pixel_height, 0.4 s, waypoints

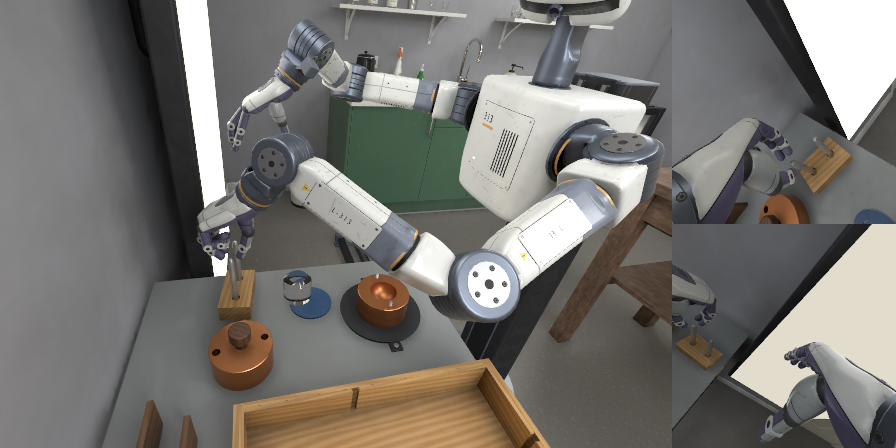R -143 256 709, 0 100 0, -97 0 -23, 96, tips 15 -12 123, 21 106 124, 4 106 125, -13 107 122, -28 104 102. L -165 378 481, 0 100 0, 99 0 -12, 18, tips 15 -30 125, 23 -63 125, 6 -63 125, -10 -40 66, -21 -39 59. Camera 529, 4 54 84, 100 -7 0

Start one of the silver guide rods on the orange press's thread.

R262144272 L232266116500499499500t500500499i500500500m500500500r500500500l500500500
